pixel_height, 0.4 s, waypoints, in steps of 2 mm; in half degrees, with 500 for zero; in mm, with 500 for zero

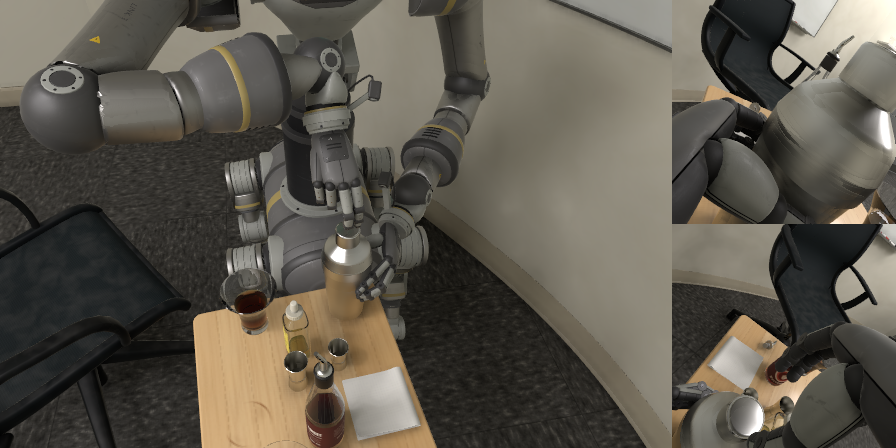R 18 515 535, 6 100 -1, 19 -2 -98, 52, tips 13 7 105, 20 72 105, 5 72 105, -9 34 55, -18 33 50. L 24 668 537, -88 26 -40, -41 3 91, 81, tips 12 9 104, 17 -87 105, 3 -84 105, -11 -83 103, -23 -81 89. Camera 1431, 0 72 70, 100 0 0

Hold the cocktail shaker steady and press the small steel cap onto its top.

R346201463500500500505t500498500i500503500m500502500l500500500 L378253390t498516492i500484491m500481492r500480491l499482488
